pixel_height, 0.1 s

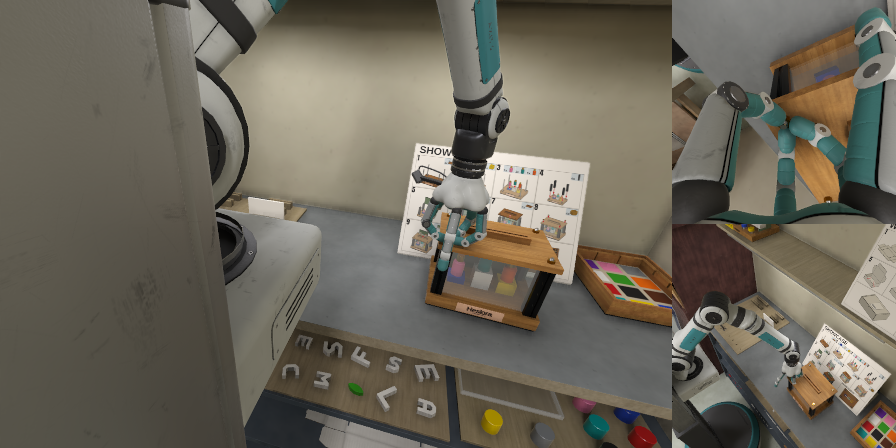R 256 322 565, 0 100 0, 99 0 -11, 8, tips 0 -11 133, 92 -30 144, 10 8 132, -5 12 133, -92 -30 144. Base. Camera 486, 3 46 89, 100 -6 0

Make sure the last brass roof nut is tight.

R448241162500500500503t500499500i502499499m501501500r499501500l497499499 B500500500
